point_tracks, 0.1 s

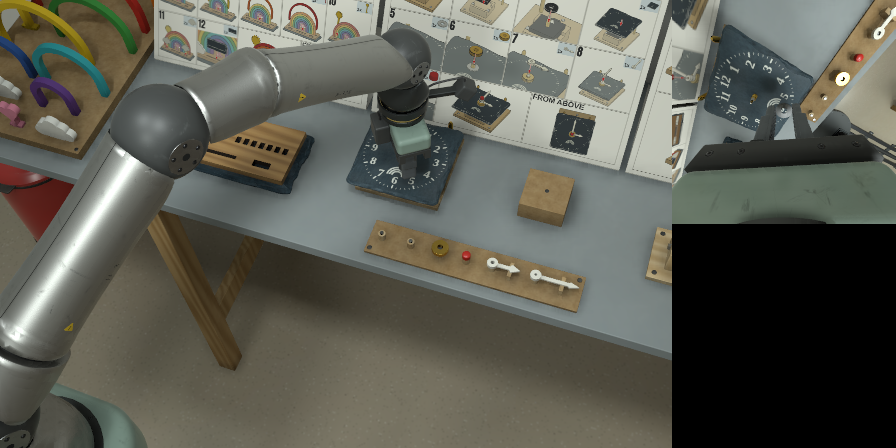R 105 -93 1289, 9 54 84, 23 81 -54, 23. Camera 1150, -9 -53 -84
0: (402.4, 109.6, 1.188)
1: (400.8, 150.3, 1.301)
2: (408.8, 172.5, 1.277)

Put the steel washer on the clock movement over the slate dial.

0: (401.1, 96.0, 1.198)
1: (398.4, 139.4, 1.308)
2: (408.8, 157.6, 1.288)
